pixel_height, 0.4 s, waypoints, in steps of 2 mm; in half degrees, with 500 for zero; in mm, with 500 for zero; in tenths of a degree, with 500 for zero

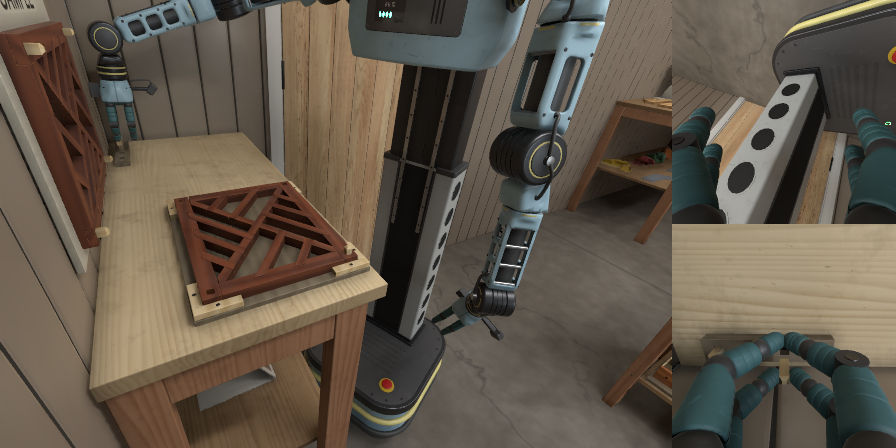R -534 284 856, -5 100 -3, 49 0 -87, 0, tips 19 -7 130, 19 7 130, -19 11 132, -19 -11 132. L 377 657 643, 6 80 60, -81 39 -45, 112, tips 19 66 131, 19 -66 131, -19 -66 131, -19 66 131. Base. Camera 1220, 3 52 85, 100 -6 0

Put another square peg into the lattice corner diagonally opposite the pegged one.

R137136477500446499500t500502499i500497499m500492497r500507497 L457311281t500500500r500500500 B500500500
